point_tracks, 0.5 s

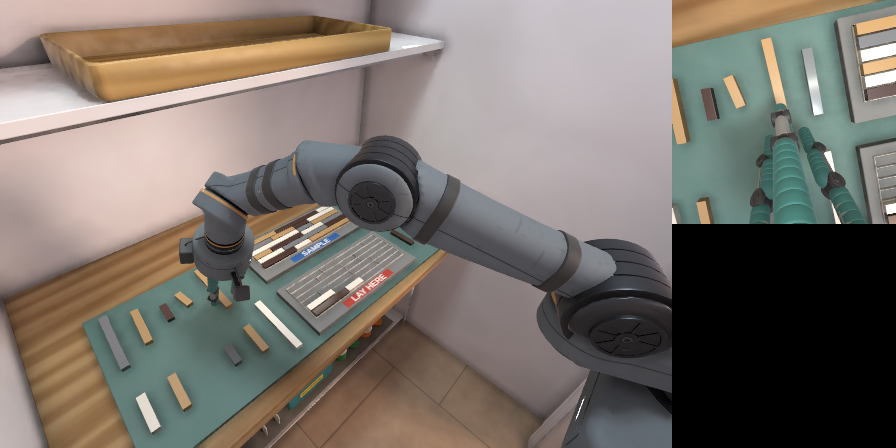R -245 141 716, -29 59 76, 29 -70 65, 38. Camera 612, 4 -79 -61
0: (222.1, 260.9, 0.625)
1: (213.3, 300.4, 0.698)
2: (227.2, 277.9, 0.735)

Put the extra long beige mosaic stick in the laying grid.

0: (221.2, 265.6, 0.643)
1: (213.1, 303.5, 0.716)
2: (226.5, 281.2, 0.753)
